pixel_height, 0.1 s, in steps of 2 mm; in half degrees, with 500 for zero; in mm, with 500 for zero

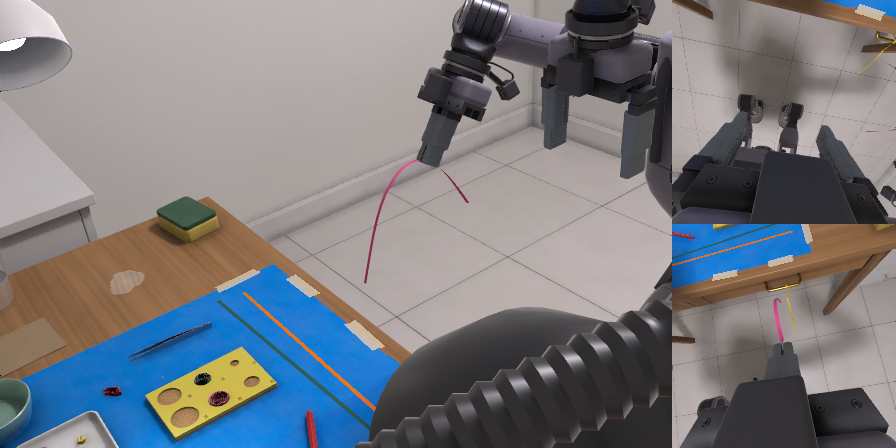R 84 503 1020, -44 85 -30, -54 1 84, 1. L 241 387 763, 0 100 0, -57 0 82, 94. Camera 1385, -6 51 86, 99 11 0

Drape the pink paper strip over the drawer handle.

R430155440500497501499
